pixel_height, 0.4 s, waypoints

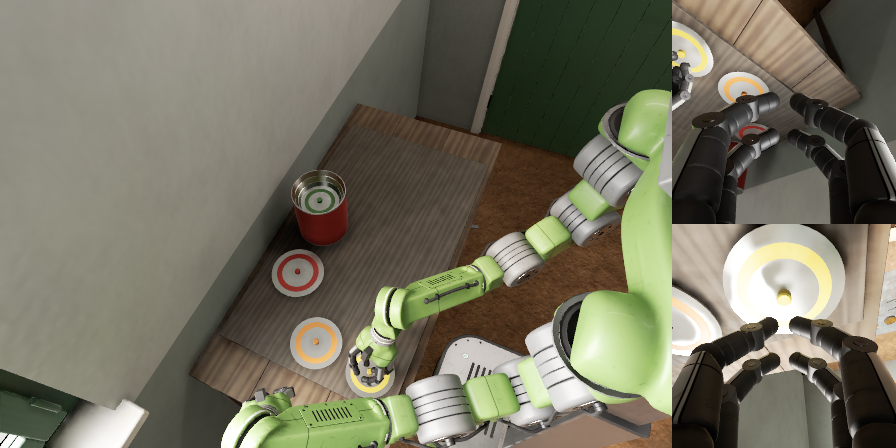R 3 1088 274, -26 93 -26, 71 0 -71, 8, tips 18 -12 147, 18 12 146, -18 12 147, -18 -12 146. L -184 923 168, -10 93 36, -96 0 -27, 8, tips 18 12 146, 18 -12 147, -18 -11 146, -18 11 146. Base. Camera 1167, -5 84 54, 100 6 0

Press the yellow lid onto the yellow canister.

R365370073500500500500t500500500i500500500m500499500r500501500 L272404244500500500501t500500500i500499500m500500500r500500500 B500500500
